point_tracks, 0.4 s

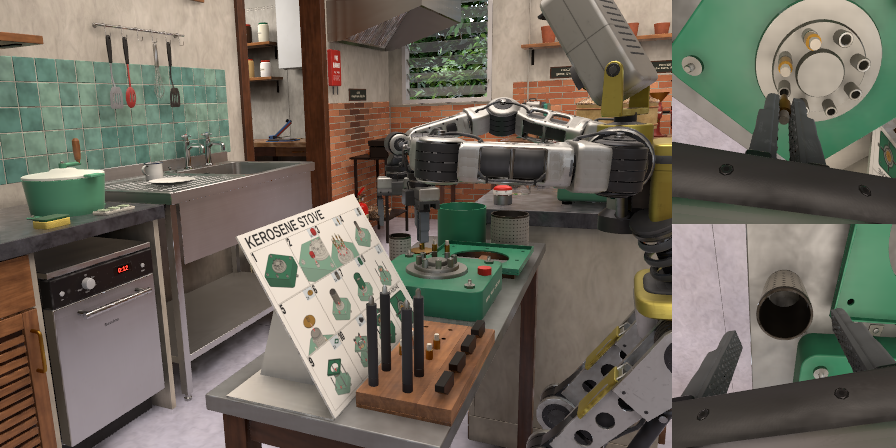R 172 -9 1572, 4 98 20, 99 -1 -16, 83. L 204 29 1355, 3 98 20, 14 20 -97, 11. Base. Camera 1207, -4 -98 -20
0: (397.3, 175.9, 1.548)
1: (379.3, 220.1, 1.580)
2: (417.4, 219.6, 1.564)
10: (421.6, 184.7, 1.331)
11: (423.7, 236.9, 1.341)
12: (420.0, 234.1, 1.370)
base: (0.000, 0.000, 0.000)

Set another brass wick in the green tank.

0: (397.3, 175.9, 1.548)
1: (379.3, 220.1, 1.581)
2: (417.4, 219.6, 1.564)
10: (421.6, 188.4, 1.333)
11: (423.1, 240.1, 1.347)
12: (420.7, 238.2, 1.367)
